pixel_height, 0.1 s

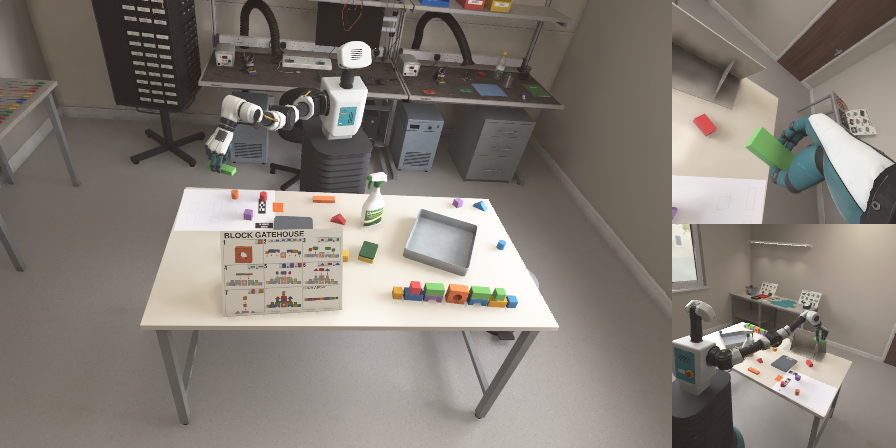R -341 912 1391, -16 98 5, -25 1 -97, 32, tips 15 24 124, 23 71 125, 6 69 126, -10 43 56, -22 42 51. Base. Camera 1256, 6 63 77, 100 -10 0

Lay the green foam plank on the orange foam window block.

R220166343500500500485t500507499i500499500m500494498r500500500l500500500 B516509527
